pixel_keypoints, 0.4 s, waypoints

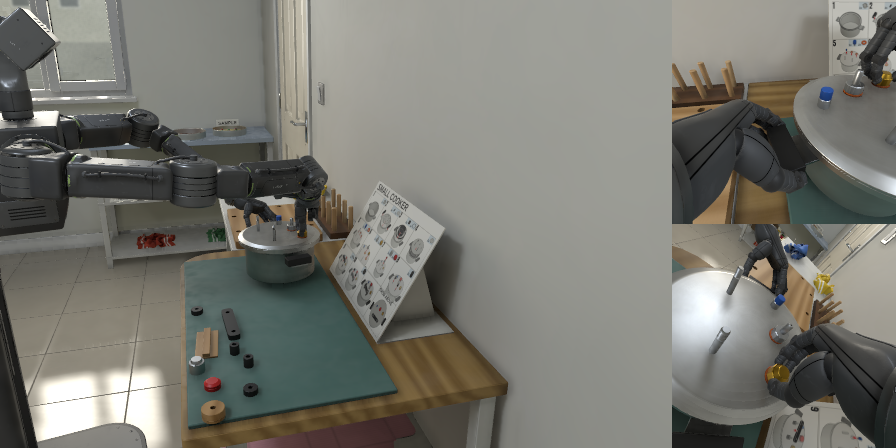R -89 19 1426, 0 95 32, -14 -32 94, 17, tips 15 28 103, 20 58 105, 5 58 104, -9 35 48, -18 34 43. L -216 13 1579, 27 92 -30, -90 13 -40, 60, tips 13 -10 104, 18 -83 105, 3 -83 105, -11 -78 102, -23 -79 90. Base. Camera 624, 0 -94 -33

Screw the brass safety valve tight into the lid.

R465444500463512506467508494t497511496i499493498m500494498r500500500l500501500 L416450500414507502436502498t500495500i500505501m500499500r501500500l500500500
